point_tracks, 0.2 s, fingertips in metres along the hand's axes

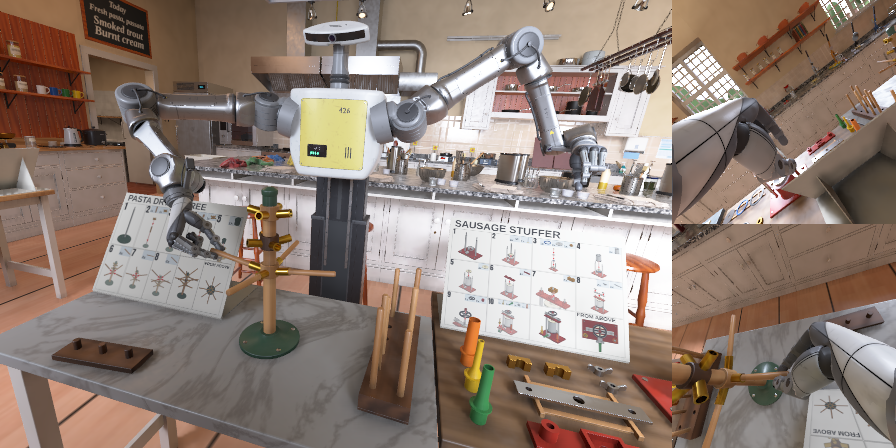R -278 61 720, 78 60 16, -38 67 -64, 0, tips 17 39 134, 17 62 136, 7 48 67, -11 46 60. L 673 -112 859, -25 95 -21, 32 29 90, 13, tips 15 -30 134, 17 -72 135, 7 -47 80, -11 -44 71. Base. Camera 471, 6 -96 -27
0: (168.6, 218.0, 0.700)
1: (216.6, 246.6, 0.726)
2: (211.1, 252.8, 0.713)
3 thumb: (0.017, 0.039, 0.134)
4 index: (0.017, 0.062, 0.136)
5 middle: (0.007, 0.048, 0.067)
6 ring: (-0.011, 0.046, 0.060)
10: (583.9, 143.0, 0.885)
11: (577.9, 184.4, 0.874)
12: (582.6, 179.6, 0.844)
13 thumb: (0.015, -0.030, 0.134)
14 index: (0.017, -0.072, 0.135)
15 middle: (0.007, -0.047, 0.080)
16 ring: (-0.011, -0.044, 0.071)
base: (0.000, 0.000, 0.000)

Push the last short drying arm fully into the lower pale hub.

0: (169.7, 219.1, 0.701)
1: (217.6, 247.5, 0.727)
2: (212.2, 253.8, 0.714)
3 thumb: (0.017, 0.038, 0.134)
4 index: (0.017, 0.062, 0.135)
5 middle: (0.007, 0.048, 0.068)
10: (583.9, 143.1, 0.884)
11: (578.0, 184.5, 0.874)
12: (582.6, 179.6, 0.844)
13 thumb: (0.015, -0.031, 0.134)
15 middle: (0.007, -0.047, 0.079)
16 ring: (-0.011, -0.043, 0.070)
